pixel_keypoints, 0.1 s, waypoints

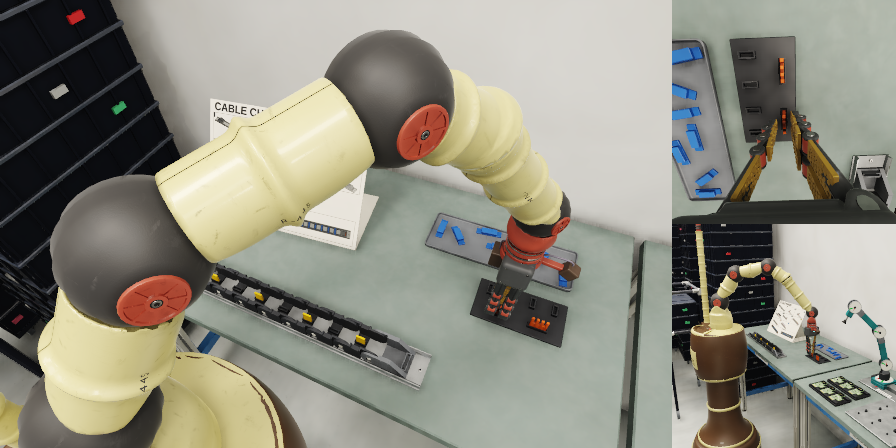R 333 161 861, 6 66 75, -44 69 -57, 22. Base. Camera 824, -8 -66 -75

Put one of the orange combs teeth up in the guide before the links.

R675569504664606504659631504
